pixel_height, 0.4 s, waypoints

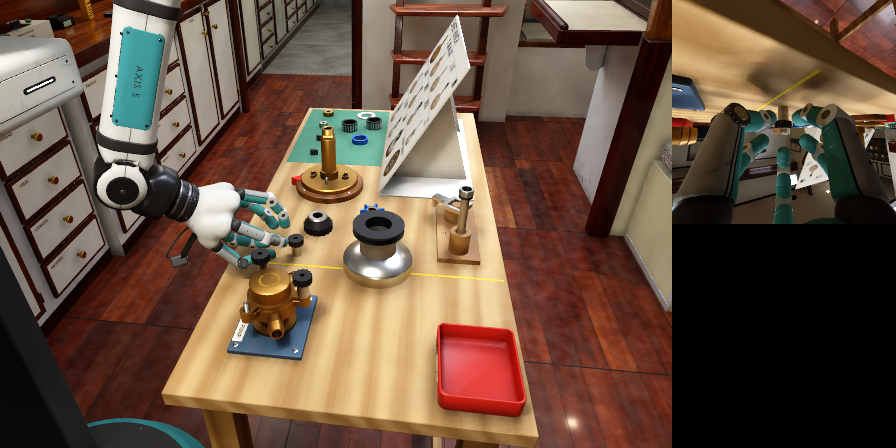R -116 481 682, 74 61 29, 25 -64 72, 41, tips 0 -28 147, 27 -9 146, 17 23 147, -17 23 146, -27 -8 147. Base. Camera 529, -1 56 83, 100 2 0

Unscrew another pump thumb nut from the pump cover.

R264232057500500500500t500501500i500500500m500500500r500499500l500500500 B500500500
